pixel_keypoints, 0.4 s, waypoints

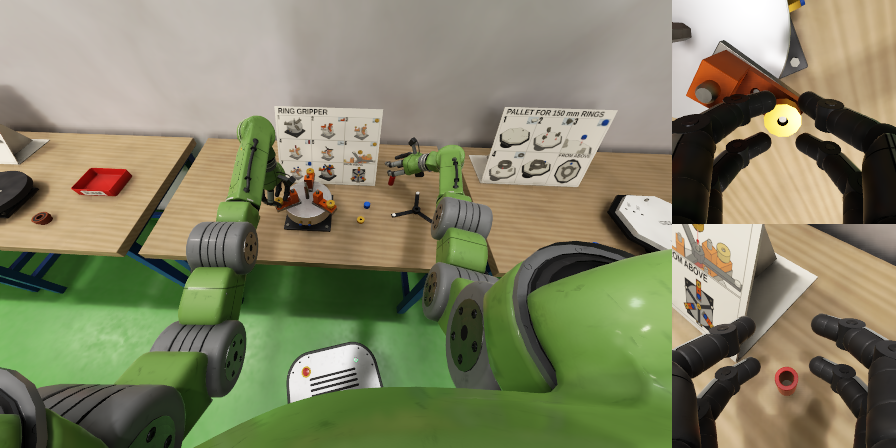R 238 -243 918, -47 -18 86, 80 -50 34, 40, tips 18 -28 147, 18 28 147, -18 28 146, -18 -28 147. L -200 -85 770, 0 55 83, -47 74 -49, 15, tips 18 17 146, 18 -14 146, -18 -18 147, -18 18 147. Base. Camera 732, 0 -56 -83

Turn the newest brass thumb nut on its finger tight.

R579408501551415501562406501t500500500i500500500m500500500r500500500 L434423501443469497440454504t500500500i500495501m500500500r500500500 B500500500
